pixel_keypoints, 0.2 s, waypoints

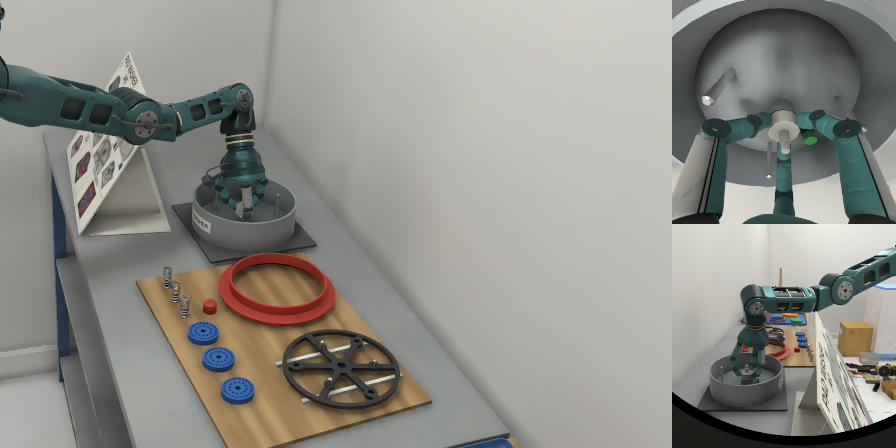R -203 -40 1838, -3 75 67, -25 -65 72, 33, tips 0 -26 152, 21 12 152, -21 12 152. Base. Camera 945, 13 -86 -49

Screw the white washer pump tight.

R405407500409479502407464497t500510496i489493495m513492494 B500500500
